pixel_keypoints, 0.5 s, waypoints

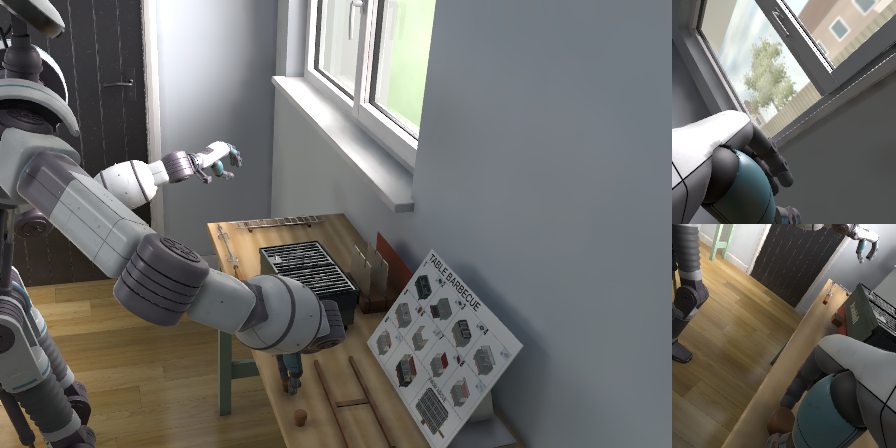R -109 362 1613, -7 90 42, -40 -42 82, 16, tips 21 33 154, 23 84 155, 8 54 93. L -352 -188 2365, 34 38 86, -41 88 -23, 24, tips 22 -36 153, 30 -80 155, 6 -81 155. Base. Camera 1053, 7 -90 -43

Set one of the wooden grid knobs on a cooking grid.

R455667500454735504451727496t501512497i502488497m500500497 Lt500500500i500499500 B500500500
